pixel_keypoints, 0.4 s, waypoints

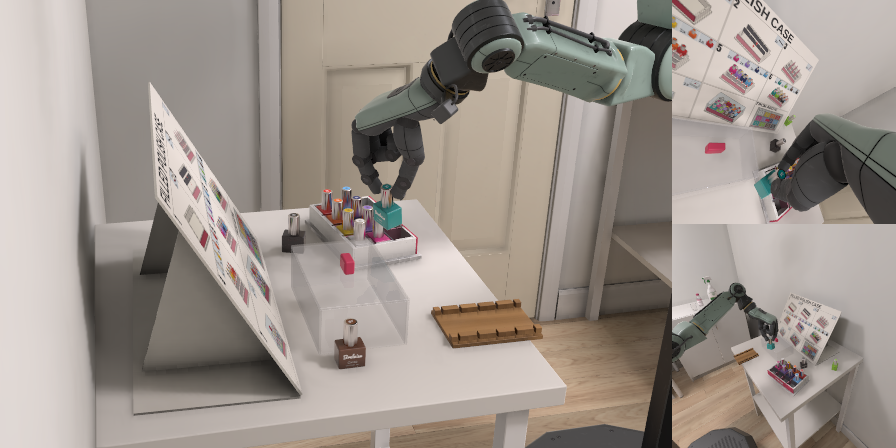R 71 -53 1254, 4 83 56, -88 -24 42, 3, tips 20 41 148, 21 73 150, 9 54 76, -13 52 67. Base. Camera 632, 2 -91 -42

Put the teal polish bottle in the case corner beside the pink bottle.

R553327564562436565552430564t501508498i501494498m500499501r500499500 B501500500
